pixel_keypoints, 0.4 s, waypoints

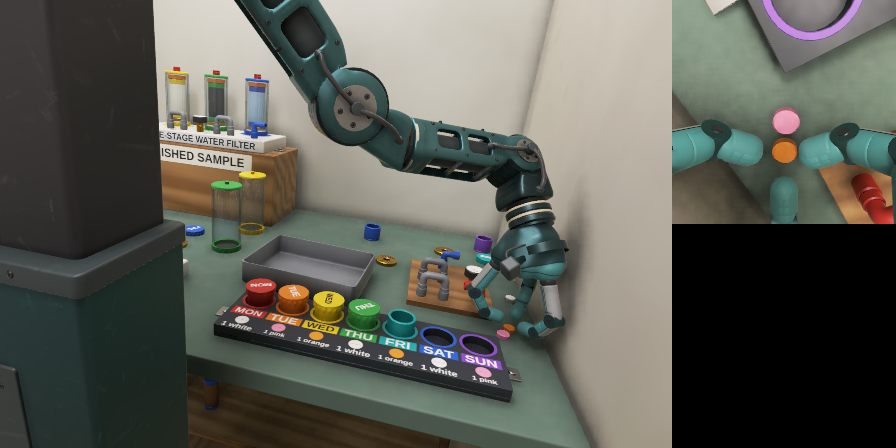R 262 151 591, -9 94 32, -34 -33 88, 26, tips 0 -24 136, 17 10 135, -17 10 136. Base. Camera 317, 9 -95 -31

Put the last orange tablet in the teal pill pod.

R690550507679668513661647501t500505498i495498498m505498498 B500500500
